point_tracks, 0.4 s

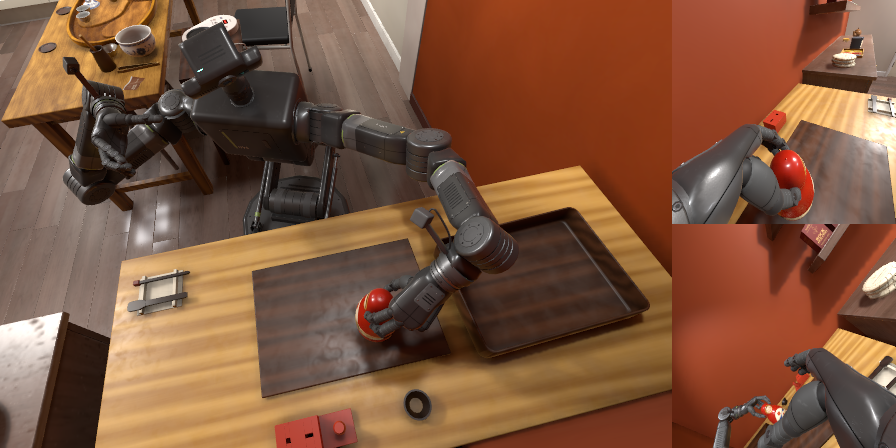R -386 -166 659, 94 21 -26, -31 84 -45, 96, tips 15 -12 123, 21 106 124, 4 106 125, -13 107 122, -28 104 102. L 85 149 633, -39 25 89, 51 -74 43, 50, tips 15 -15 124, 24 -79 126, 6 -80 125, -10 -43 56, -22 -41 51. Base. Camera 795, -5 -53 -85
0: (92.8, 130.3, 0.691)
1: (155.0, 118.1, 0.685)
2: (121.0, 161.0, 0.634)
3: (0.015, -0.012, 0.123)
4: (0.021, 0.106, 0.124)
5: (0.004, 0.106, 0.125)
6: (-0.013, 0.107, 0.122)
7: (-0.028, 0.104, 0.102)
10: (419.2, 298.8, 0.526)
11: (388.5, 286.7, 0.648)
12: (371.6, 317.9, 0.617)
13: (0.015, -0.015, 0.124)
14: (0.024, -0.079, 0.126)
15: (0.006, -0.080, 0.125)
16: (-0.010, -0.043, 0.056)
17: (-0.022, -0.041, 0.051)
base: (0.000, 0.000, 0.000)

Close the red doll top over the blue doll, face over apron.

0: (92.8, 130.3, 0.691)
1: (154.9, 118.2, 0.685)
2: (120.9, 161.1, 0.634)
10: (416.9, 303.8, 0.546)
11: (385.8, 294.4, 0.665)
12: (373.0, 318.2, 0.641)
13: (0.017, -0.044, 0.118)
14: (0.022, -0.063, 0.123)
15: (0.006, -0.064, 0.121)
17: (-0.021, -0.041, 0.051)
